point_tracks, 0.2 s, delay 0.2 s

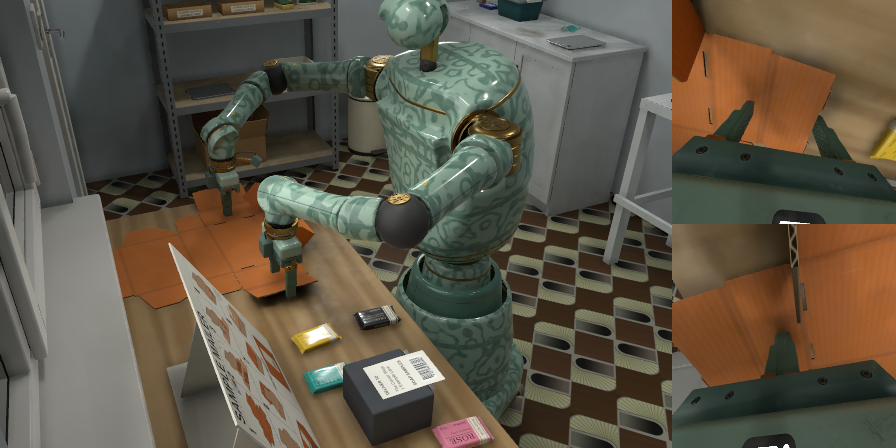R -282 -34 1655, 1 87 48, 42 44 -79, 0. L -114 118 1368, -2 84 55, 43 50 -75, 80. Base. Camera 827, -1 -86 -51
0: (222.3, 167.5, 1.597)
1: (225.5, 208.2, 1.663)
2: (227.7, 211.4, 1.647)
10: (280.4, 231.5, 1.302)
11: (290.7, 291.4, 1.330)
12: (273.3, 264.9, 1.405)
base: (0.000, 0.000, 0.000)

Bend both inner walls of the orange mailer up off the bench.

0: (222.3, 169.4, 1.600)
1: (225.6, 210.0, 1.666)
2: (227.8, 213.3, 1.650)
10: (275.2, 216.3, 1.304)
11: (285.7, 276.3, 1.333)
12: (268.7, 250.7, 1.407)
base: (0.000, 0.000, 0.001)
